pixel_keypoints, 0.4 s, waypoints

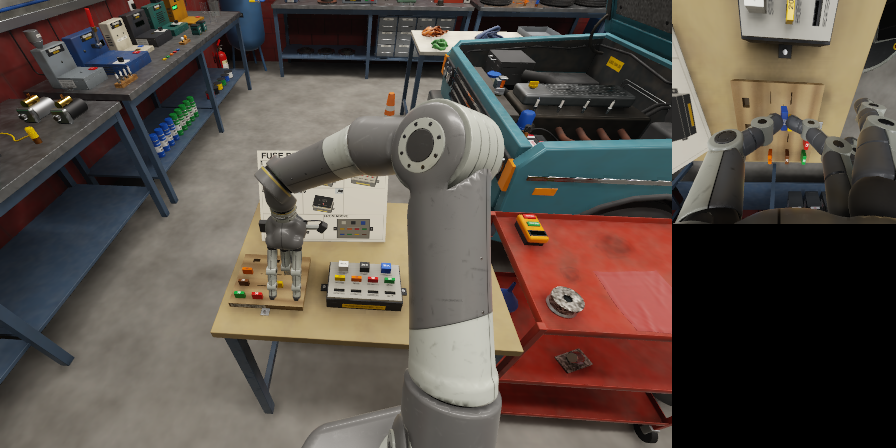R -124 107 863, 0 73 68, -6 68 -73, 2, tips 0 -13 175, 30 100 175, 0 12 177, -30 101 174. Camera 791, 0 -72 -70

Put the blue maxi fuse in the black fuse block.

R486523474487567471487573477t500519490i500498501m500468483r500495502
